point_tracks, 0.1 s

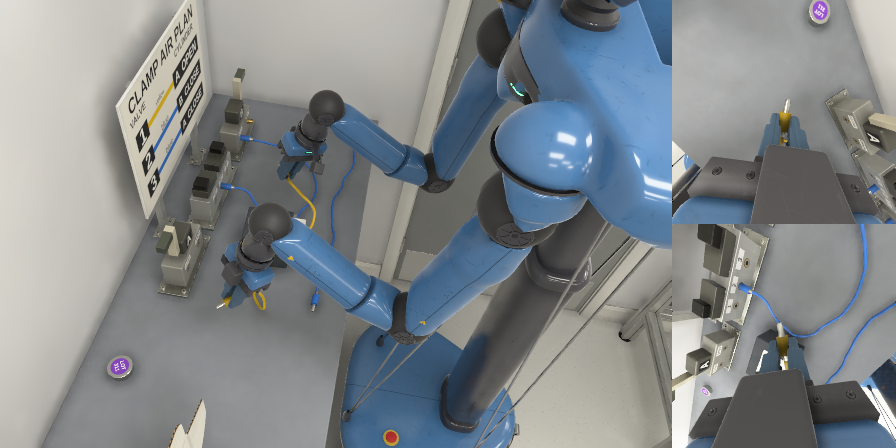R -117 -123 1333, -44 53 73, 81 -11 57, 14. L -205 144 1118, -41 65 64, -61 -72 34, 15. Base. Camera 1109, 8 -64 -77
0: (305.8, 139.0, 1.246)
1: (279.1, 171.6, 1.323)
2: (291.7, 170.8, 1.343)
10: (250.5, 258.9, 1.041)
11: (227.1, 289.1, 1.124)
12: (236.6, 302.3, 1.113)
base: (0.000, 0.000, 0.000)

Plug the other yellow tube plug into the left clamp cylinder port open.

0: (298.0, 140.8, 1.241)
1: (274.7, 174.9, 1.320)
2: (281.6, 173.5, 1.333)
10: (255.4, 239.9, 1.065)
11: (234.9, 270.6, 1.151)
12: (239.0, 278.6, 1.143)
